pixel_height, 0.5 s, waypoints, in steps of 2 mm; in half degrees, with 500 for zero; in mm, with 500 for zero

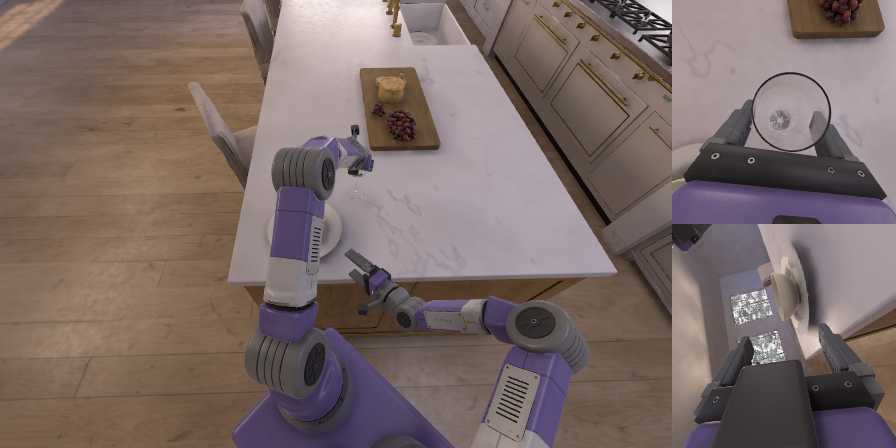R 50 787 385, -65 21 73, 14 98 -16, 94. L 77 718 734, 15 79 60, 97 0 -24, 79. Camera 1816, 0 83 56, 100 0 0

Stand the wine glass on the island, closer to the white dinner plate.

R352263514500500500500 L365179540500507500494
